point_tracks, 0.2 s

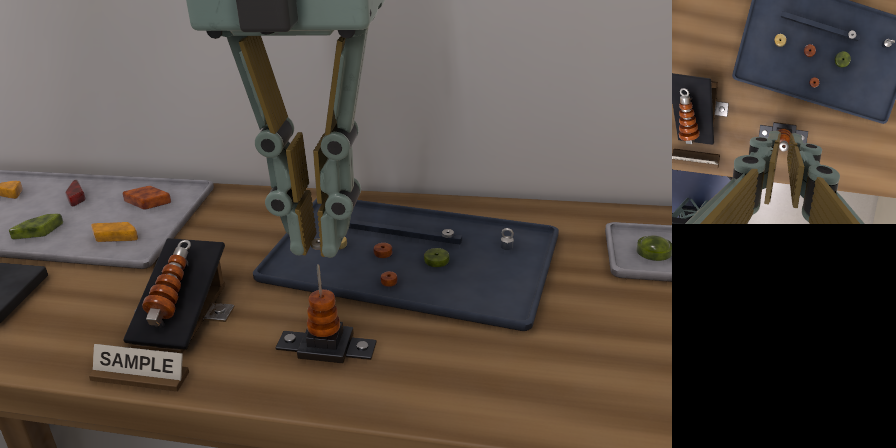R -15 -2 578, 8 85 52, 97 6 -24, 11. Camera 1256, -7 -86 -50
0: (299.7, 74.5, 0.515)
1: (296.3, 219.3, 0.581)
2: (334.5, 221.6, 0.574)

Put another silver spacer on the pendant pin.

0: (300.4, 87.6, 0.514)
1: (297.2, 232.7, 0.578)
2: (333.0, 235.1, 0.571)
